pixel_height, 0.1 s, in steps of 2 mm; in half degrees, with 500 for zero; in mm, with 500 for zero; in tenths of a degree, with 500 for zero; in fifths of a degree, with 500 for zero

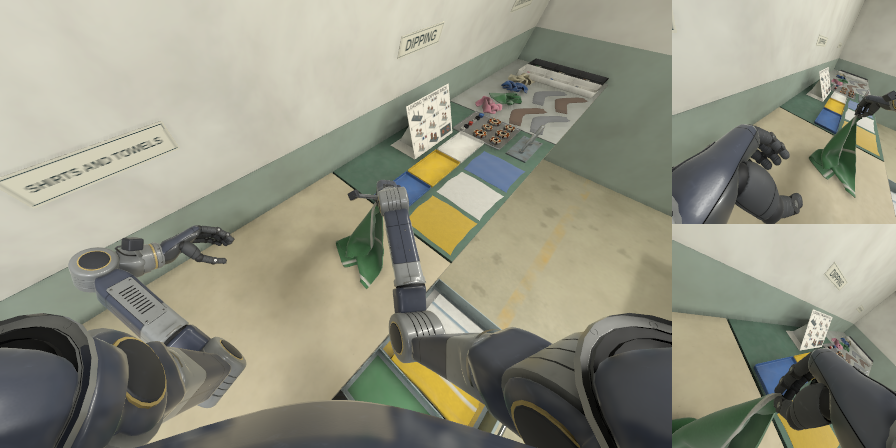R 153 600 521, 3 98 20, 17 -21 96, 0, tips 16 43 123, 20 58 126, 4 56 124, -13 51 122, -28 53 109. L -298 529 293, 76 64 0, 0 0 -100, 47, tips 15 -16 125, 21 -78 126, 4 -78 126, -12 -78 122, -28 -80 109. Base. Head 0 54. Camera 1686, 0 81 58, 100 0 0

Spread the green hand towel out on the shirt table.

R378201540501501500500t502512495i500487495m500498498r500500500l500500500 L224249578500500500501t500500500i500500500m500500500r500500500l500500500 B500500500 E501500
